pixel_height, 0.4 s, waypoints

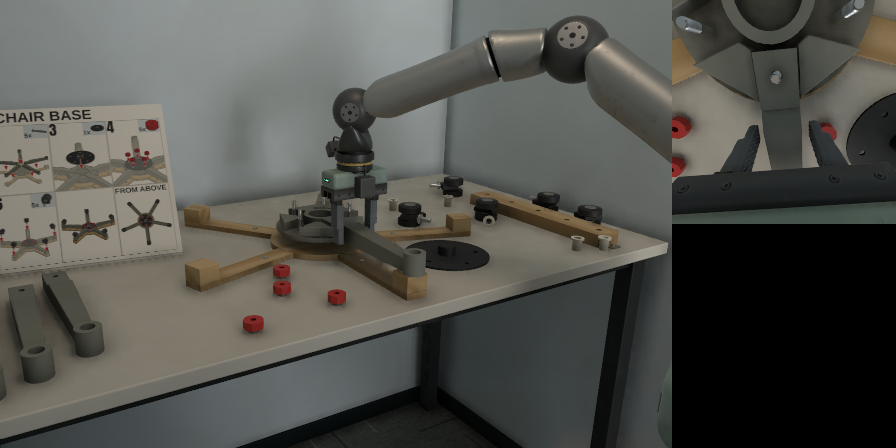R 35 372 1122, 1 100 -2, 86 0 51, 55. Camera 427, 0 30 95, 100 -1 0

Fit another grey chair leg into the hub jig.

R353227066500500500500
